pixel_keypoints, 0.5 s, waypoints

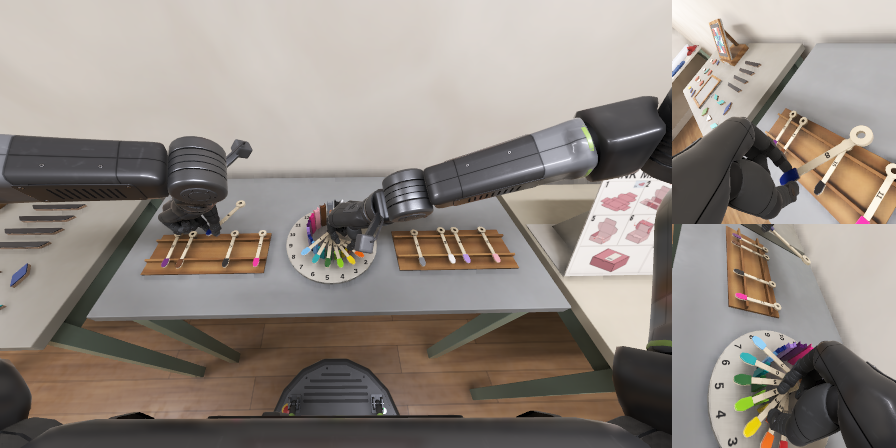R 18 45 537, 0 64 77, -83 -42 35, 9, tips 15 29 124, 15 64 126, 7 44 74, -10 40 66, -21 39 60. L -275 11 489, 0 64 77, 92 31 -25, 3, tips 15 -33 124, 16 -59 125, 7 -44 66, -10 -40 59, -21 -38 55. Base. Head 0 49. Camera 1391, 0 -64 -77

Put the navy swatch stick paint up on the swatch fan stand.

R610484537600534537584532523t500500500i499500500m500500500r500500500l500500500 L438421513451491508448483514t501489497i502511496m500500500r500500500l501499500 B500500500 E500499
